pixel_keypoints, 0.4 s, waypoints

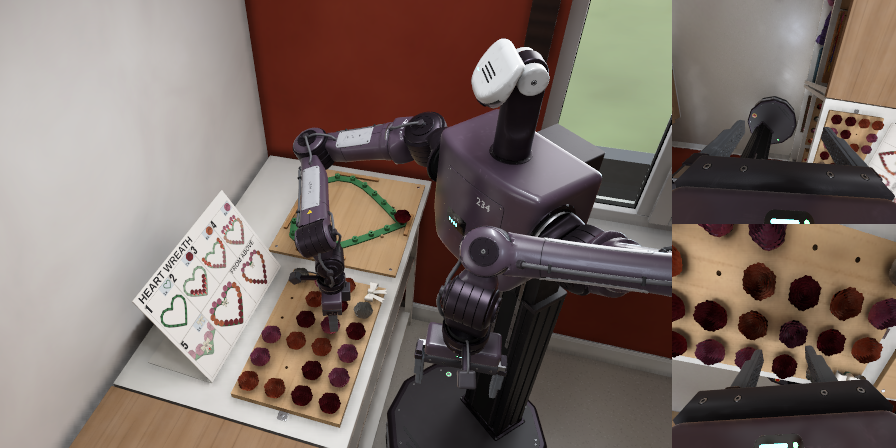R -5 236 1426, 5 73 68, 0 -68 74, 60. L 200 263 929, 4 74 68, -97 -14 21, 110. Base. Camera 1213, -4 -74 -67

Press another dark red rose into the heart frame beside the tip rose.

R492671420499736424489696425 L626670500 B500500500
